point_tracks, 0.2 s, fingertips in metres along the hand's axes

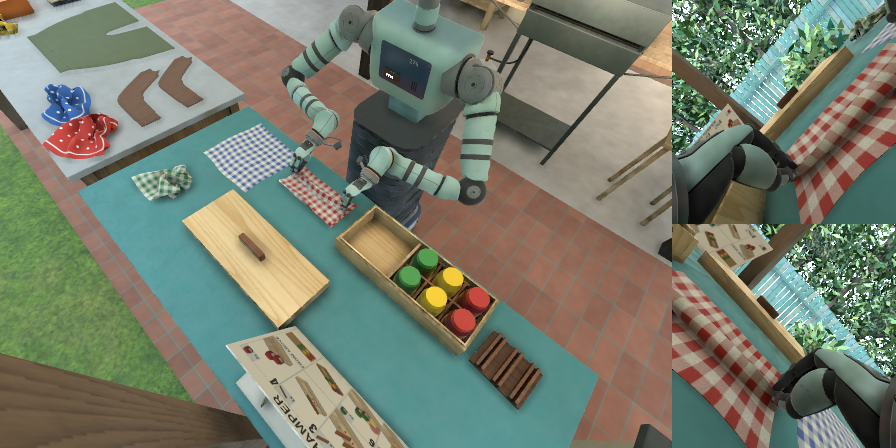R -138 -189 1128, -32 74 59, -61 32 -73, 0, tips 12 36 102, 17 46 105, 4 46 104. L 29 -57 1051, -33 73 60, 60 -32 73, 0, tips 11 -36 104, 17 -43 106, 3 -42 104. Base. Camera 1646, 7 -55 -83
0: (305.6, 140.4, 1.056)
1: (298.6, 169.7, 1.135)
2: (294.7, 170.8, 1.120)
3 thumb: (0.012, 0.036, 0.102)
4 index: (0.017, 0.046, 0.105)
5 middle: (0.004, 0.046, 0.104)
10: (356.9, 176.5, 0.979)
11: (345.4, 205.1, 1.058)
12: (341.9, 206.8, 1.044)
13 thumb: (0.011, -0.036, 0.104)
14 index: (0.017, -0.043, 0.106)
15 middle: (0.003, -0.042, 0.104)
base: (0.000, 0.000, 0.000)

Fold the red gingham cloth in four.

3 thumb: (0.014, 0.043, 0.100)
4 index: (0.017, 0.040, 0.102)
5 middle: (0.004, 0.045, 0.104)
10: (357.0, 176.8, 0.979)
11: (345.5, 205.4, 1.058)
12: (342.0, 207.1, 1.043)
13 thumb: (0.014, -0.048, 0.099)
14 index: (0.016, -0.033, 0.102)
15 middle: (0.003, -0.039, 0.103)
